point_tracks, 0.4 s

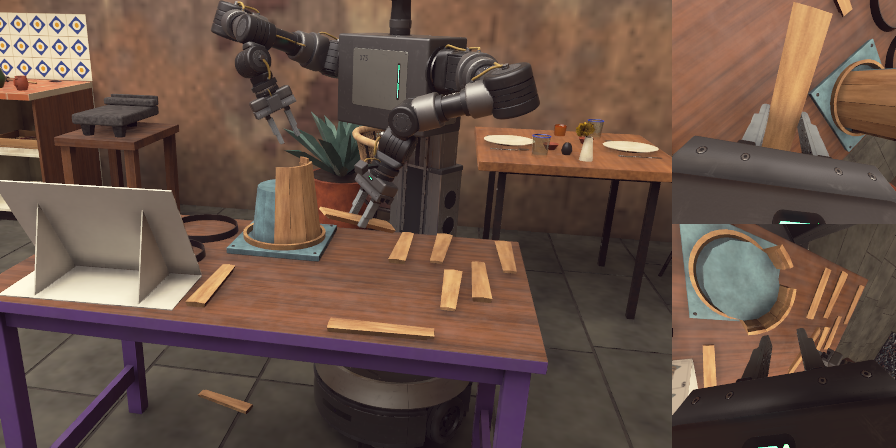R -126 -234 1655, 41 86 30, 87 -47 14, 36. L 56 -16 1545, -44 84 33, -45 -52 73, 39. Base. Camera 1380, 2 -95 -33
0: (267.3, 92.9, 1.619)
1: (278.1, 139.4, 1.651)
2: (296.8, 129.9, 1.659)
10: (379.9, 174.8, 1.506)
11: (352.0, 210.6, 1.567)
12: (363.3, 222.9, 1.524)
base: (0.000, 0.000, 0.000)

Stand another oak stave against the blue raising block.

0: (244.2, 104.2, 1.565)
1: (267.0, 148.2, 1.594)
2: (283.7, 134.5, 1.582)
10: (353.2, 154.9, 1.539)
11: (321.8, 187.6, 1.586)
12: (321.6, 190.5, 1.568)
